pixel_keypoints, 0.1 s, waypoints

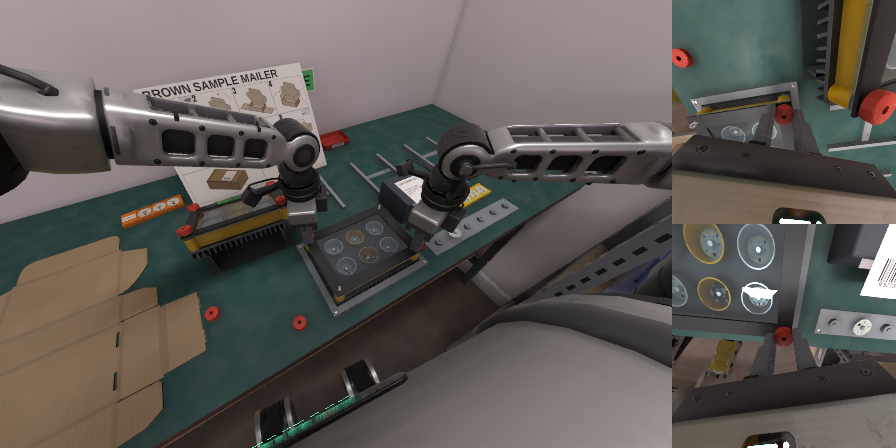R 176 35 468, 1 64 77, 66 -58 48, 24. L -61 19 489, 0 64 77, -11 -76 64, 24. Base. Head -23 50. Camera 462, 0 -64 -77

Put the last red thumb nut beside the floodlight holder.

R603456486579529492587512486 L464444487472499485470519493 B500500500 E503500
